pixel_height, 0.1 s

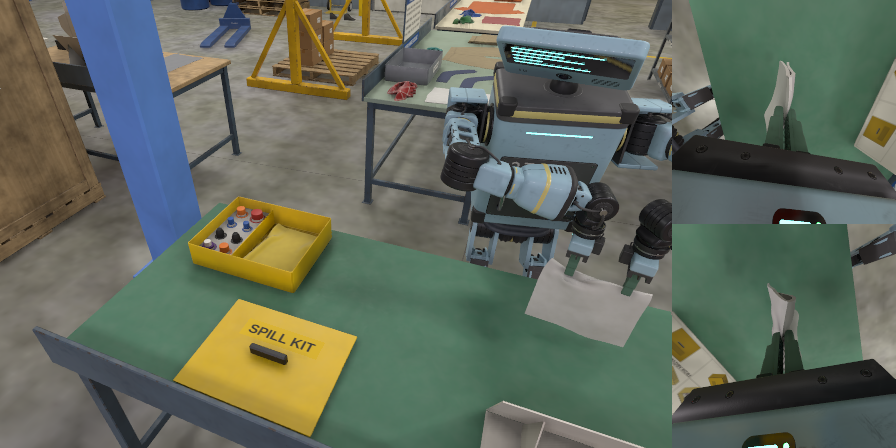R 594 770 843, 0 100 0, 54 0 84, 5. L 703 771 772, 0 100 1, -54 0 -84, 4. Base. Camera 996, -1 59 81, 100 1 0

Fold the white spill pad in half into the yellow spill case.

R572261242500509500499 L629283242500509500498 B500500500
